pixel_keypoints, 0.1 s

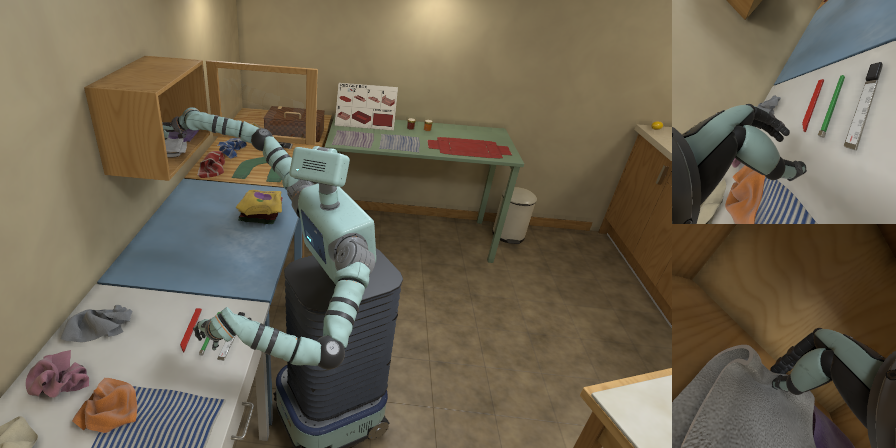R -752 -344 1992, -51 70 50, -85 -48 -19, 2, tips 6 28 105, 18 40 105, 5 45 107. L -385 354 1436, -16 78 61, 76 49 -43, 42, tips 13 -12 104, 17 -66 105, 4 -67 105. Base. Camera 1227, 5 -84 -54

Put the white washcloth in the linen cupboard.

R329343501321378500318376501t509523492i498489494m499488495 L372634500378682501367665499t500500501i500499501m500500500 B500500500
